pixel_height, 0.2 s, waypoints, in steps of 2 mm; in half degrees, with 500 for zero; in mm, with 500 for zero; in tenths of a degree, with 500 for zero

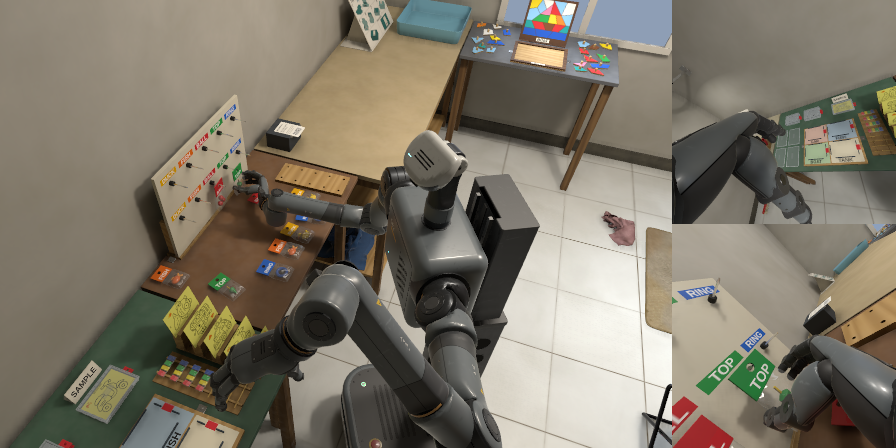R -334 1222 1414, -93 7 37, 36 -4 93, 54, tips 17 7 123, 26 78 125, 6 77 125, -15 76 121. L -110 743 379, 0 100 0, 99 0 15, 96, tips 17 13 122, 29 -106 123, 6 -107 125, -18 -107 121. Base. Camera 2098, 1 71 70, 100 -1 0

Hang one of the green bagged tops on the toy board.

R238179438500500500485t500509499i500497500m500497499r500499501 L259379677
